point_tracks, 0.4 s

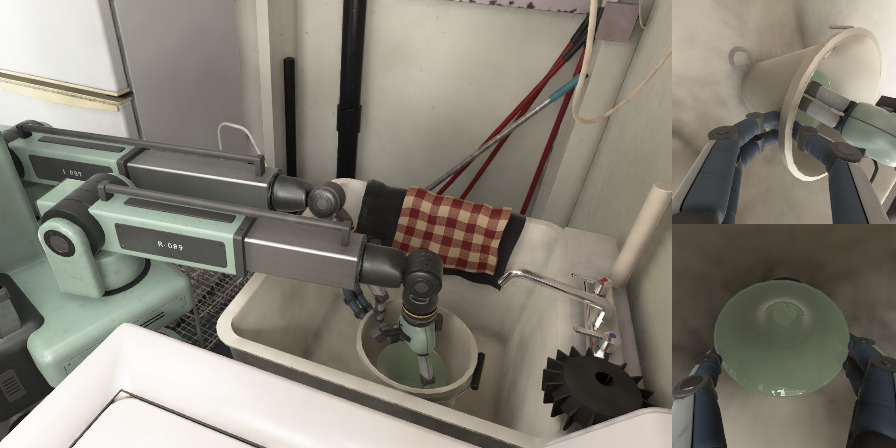R 147 277 904, 3 81 59, -26 -56 78, 125, tips 0 -76 145, 12 67 146, -12 66 146. L 74 177 926, 37 91 17, 61 -10 -79, 6, tips 0 11 145, 12 -11 146, -12 -11 146. Camera 1455, 3 -82 -58
0: (416.4, 325.0, 0.833)
1: (427.6, 400.2, 0.847)
2: (398.0, 338.8, 0.961)
3: (0.000, -0.076, 0.145)
4: (0.012, 0.067, 0.146)
5: (-0.012, 0.066, 0.146)
10: (350.4, 258.5, 0.905)
11: (377.4, 313.8, 0.916)
12: (368.7, 313.1, 0.936)
13: (0.000, 0.011, 0.145)
14: (0.012, -0.011, 0.146)
15: (-0.012, -0.011, 0.146)

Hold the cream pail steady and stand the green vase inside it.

0: (414.6, 332.2, 0.844)
1: (424.0, 402.7, 0.864)
2: (398.0, 347.8, 0.966)
3: (0.000, -0.065, 0.149)
4: (0.012, 0.062, 0.147)
5: (-0.012, 0.056, 0.149)
10: (350.2, 258.4, 0.905)
11: (376.5, 313.6, 0.918)
12: (369.7, 313.1, 0.934)
13: (0.000, 0.001, 0.141)
14: (0.012, -0.003, 0.143)
15: (-0.012, -0.003, 0.144)
